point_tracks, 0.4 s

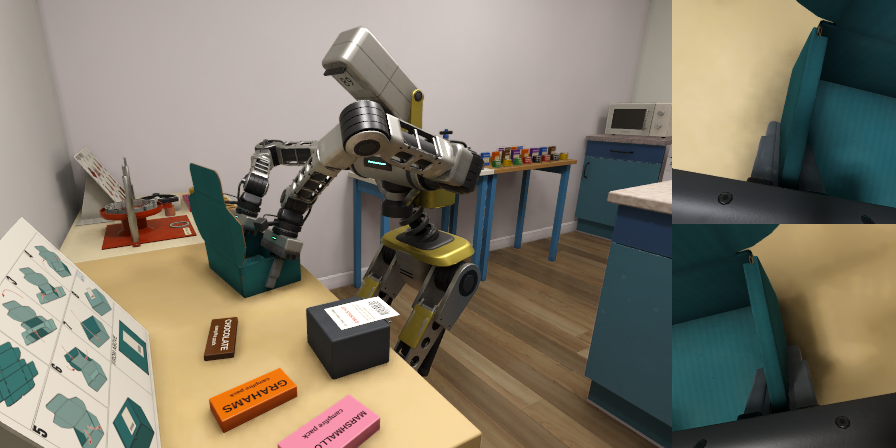R -299 86 1120, -34 94 1, -60 -23 77, 9. L -163 140 949, -31 95 2, -61 -22 76, 9. Base. Camera 432, -2 -96 -29
0: (244.9, 213.5, 1.118)
1: (232.9, 254.3, 1.109)
2: (228.9, 251.4, 1.131)
10: (283.3, 233.8, 0.946)
11: (265.1, 278.5, 0.961)
12: (270.9, 282.6, 0.938)
base: (0.000, 0.000, 0.000)

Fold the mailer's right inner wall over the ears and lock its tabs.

0: (245.6, 222.4, 1.126)
1: (233.6, 262.9, 1.116)
2: (229.8, 260.0, 1.138)
10: (283.9, 238.3, 0.951)
11: (265.1, 282.7, 0.964)
12: (270.7, 286.7, 0.942)
base: (0.000, 0.000, 0.001)
